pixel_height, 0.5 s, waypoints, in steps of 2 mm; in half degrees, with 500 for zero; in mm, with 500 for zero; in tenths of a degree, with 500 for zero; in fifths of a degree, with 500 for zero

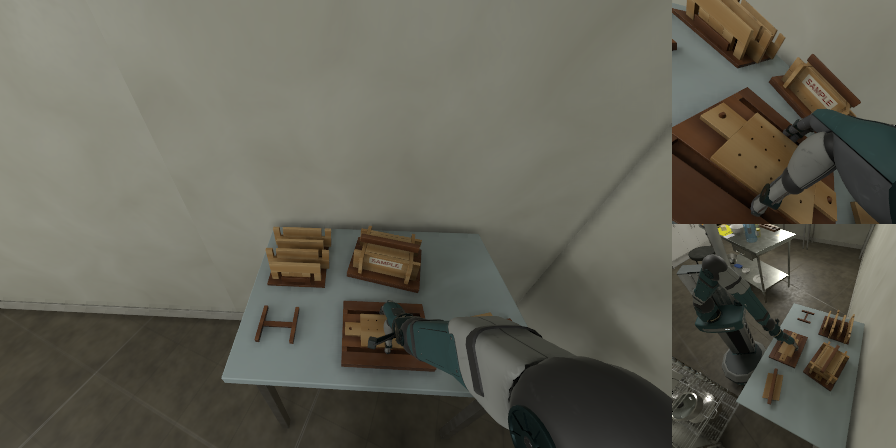R 144 715 354, -7 100 1, 5 -1 100, 96, tips 15 -9 124, 21 102 125, 4 102 125. Base. Head 65 41. Camera 1609, 0 66 75, 100 0 0

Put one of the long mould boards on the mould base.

R386325457t500497499i500503499m500504500 B500500500
